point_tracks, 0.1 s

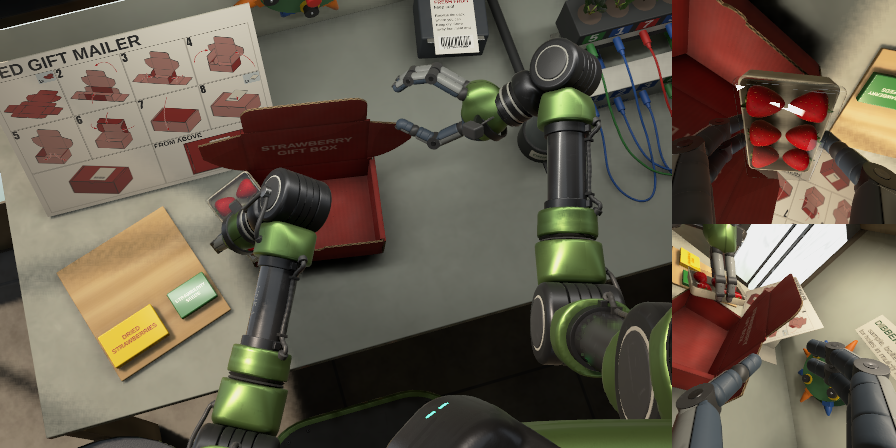R 102 -176 1226, -95 -13 29, -6 -82 -56, 49, tips 0 -34 145, 12 33 146, -12 32 147. L -134 -11 1298, -11 -11 99, -79 62 -2, 76, tips 0 47 145, 12 -47 147, -12 -47 147. Base. Camera 2168, 0 -30 -95
0: (486.0, 110.5, 1.190)
1: (404.9, 124.4, 1.245)
2: (404.1, 82.0, 1.206)
3: (0.000, -0.034, 0.145)
4: (0.012, 0.033, 0.146)
5: (-0.012, 0.032, 0.147)
10: (249.7, 224.9, 1.179)
11: (224.6, 235.2, 1.297)
12: (273.4, 197.2, 1.299)
13: (0.000, 0.047, 0.145)
14: (0.012, -0.047, 0.147)
15: (-0.012, -0.047, 0.147)
base: (0.000, 0.000, 0.000)

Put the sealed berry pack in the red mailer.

0: (485.9, 110.6, 1.190)
1: (404.8, 124.6, 1.245)
2: (404.0, 81.9, 1.206)
3: (0.000, -0.033, 0.145)
5: (-0.012, 0.033, 0.147)
10: (267.1, 217.0, 1.179)
11: (244.6, 225.2, 1.297)
12: (291.6, 202.1, 1.300)
13: (0.000, 0.038, 0.145)
14: (0.012, -0.039, 0.147)
15: (-0.012, -0.040, 0.147)
